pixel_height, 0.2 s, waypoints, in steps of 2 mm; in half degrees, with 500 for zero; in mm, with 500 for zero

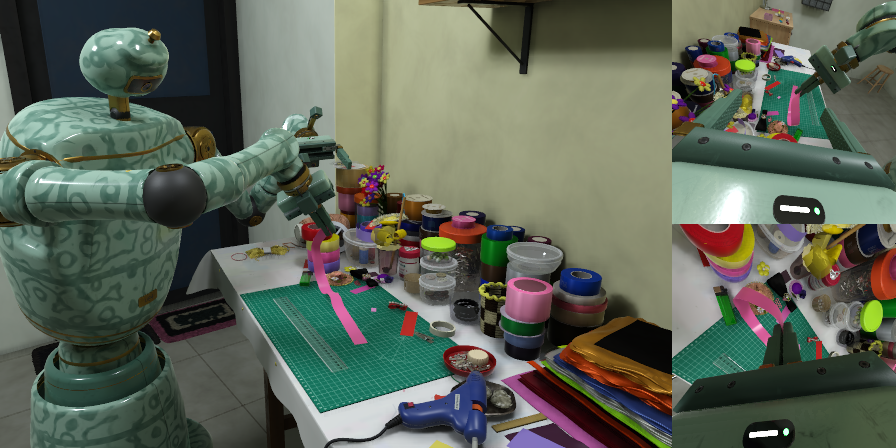R -17 345 1086, 48 83 28, 87 -49 -3, 2. L -28 245 1269, 36 29 -89, -93 2 -36, 110. Camera 1252, 0 29 96, 100 0 0

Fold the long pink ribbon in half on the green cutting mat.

R330237449499493502498 L324165504
